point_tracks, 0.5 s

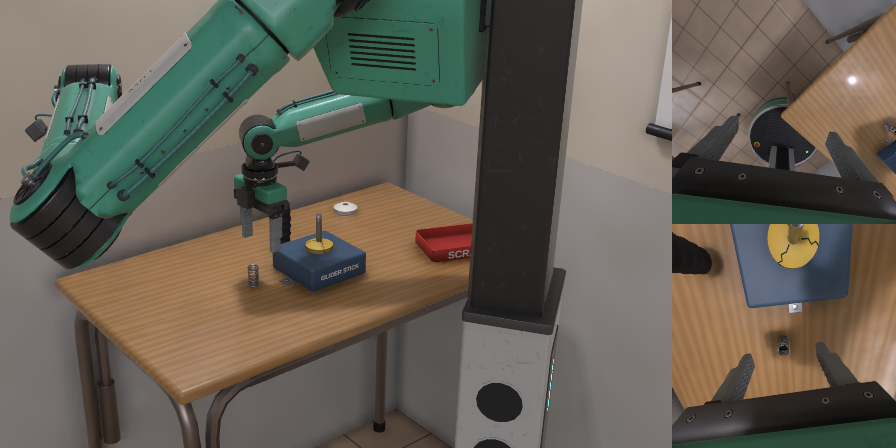R -147 27 1821, -2 91 41, 67 32 -67, 78. L -352 -3 1414, 0 91 41, 31 -38 87, 110. Base. Camera 869, 1 -91 -41
0: (259.1, 180.0, 1.772)
1: (245.0, 229.0, 1.854)
2: (275.7, 245.3, 1.789)
10: (95.9, 146.6, 1.365)
11: (125.6, 205.5, 1.470)
12: (80.2, 238.3, 1.357)
base: (0.000, 0.000, 0.000)

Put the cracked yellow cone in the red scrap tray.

0: (300.5, 143.4, 1.785)
1: (292.3, 192.2, 1.876)
2: (309.3, 210.2, 1.793)
10: (96.3, 146.3, 1.365)
11: (125.9, 205.3, 1.470)
12: (80.6, 238.0, 1.357)
